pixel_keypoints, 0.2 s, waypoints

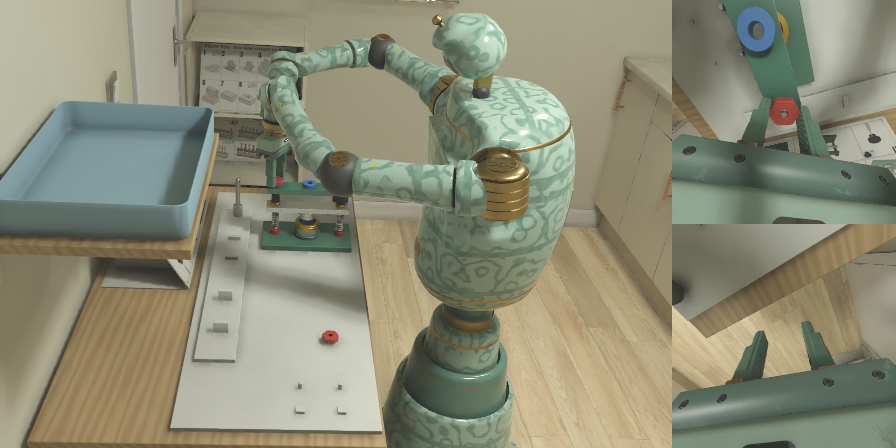R -149 -226 2030, -6 86 50, -98 -16 15, 42. L -144 -108 1756, -7 86 50, -46 41 -79, 32. Base. Camera 964, 7 -87 -50

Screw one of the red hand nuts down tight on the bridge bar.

R446315500 L441362500431431510448432489 B500500500
